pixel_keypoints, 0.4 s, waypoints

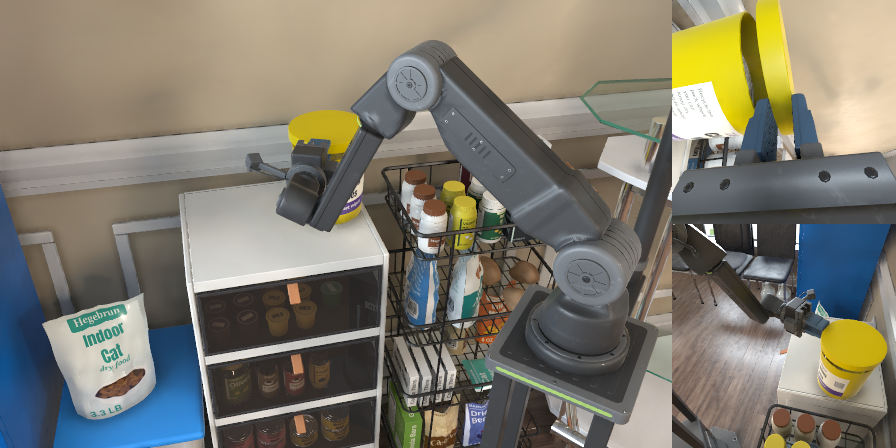R -31 -135 1220, 19 -56 81, 0 -82 -57, 18. Camera 1553, 0 -83 -56

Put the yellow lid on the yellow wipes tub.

R468445503483404499482390507
